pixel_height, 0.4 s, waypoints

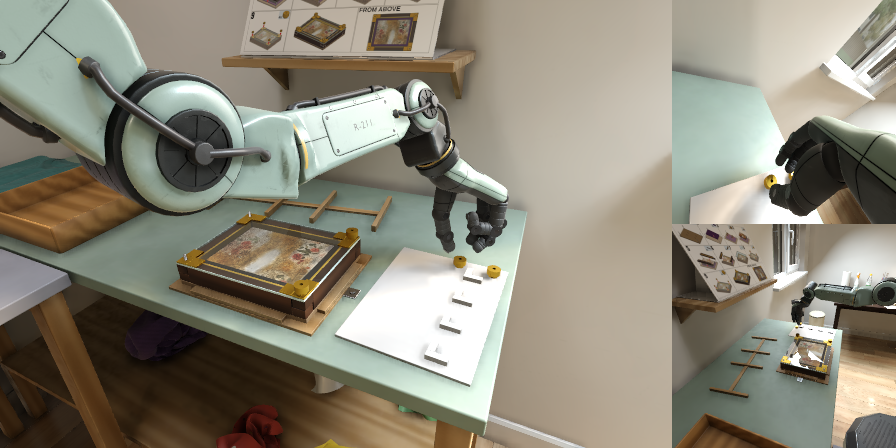R 204 354 605, 0 100 -1, 97 1 23, 28, tips 19 33 148, 30 79 149, 8 80 150, -13 48 80. Base. Camera 411, -2 46 89, 100 3 0

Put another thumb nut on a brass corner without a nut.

R459257022501499499501t500500500i500500500r500500500 B500500500
